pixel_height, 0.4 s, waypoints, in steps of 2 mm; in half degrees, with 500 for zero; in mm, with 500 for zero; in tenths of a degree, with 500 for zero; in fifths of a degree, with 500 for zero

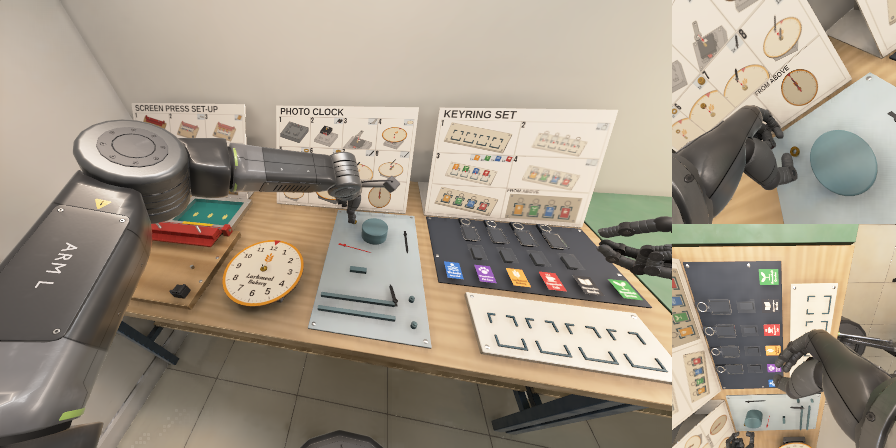R 441 282 252, -56 50 66, 33 87 -38, 10, tips 15 35 124, 23 59 125, 6 59 125, -10 41 66, -22 39 60. L 36 422 499, 0 100 3, -17 3 -99, 14, tips 17 -26 107, 18 -67 108, 6 -44 74, -10 -40 66, -22 -39 59. Base. Head 10 32. Camera 1255, -2 68 74, 100 3 0

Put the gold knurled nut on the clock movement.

R611239486500500500499t500500500i500500500m500500500r500500500l500500500 L352222401500500499501t500501500m500500499r500499499l500500500 B500500500 E500500
